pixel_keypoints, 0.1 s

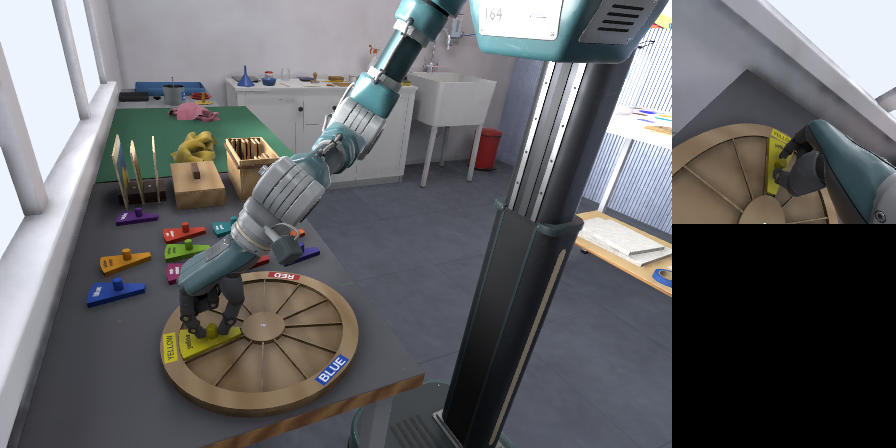R -172 146 551, -8 90 44, -96 5 -28, 5, tips 15 34 124, 15 63 126, 7 45 63, -10 43 56, -22 42 51. Base. Camera 425, 6 -89 -46

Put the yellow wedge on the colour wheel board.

R372543500388652502365656499t500495500i499502500m500500500r500500500l501499500 B500500500
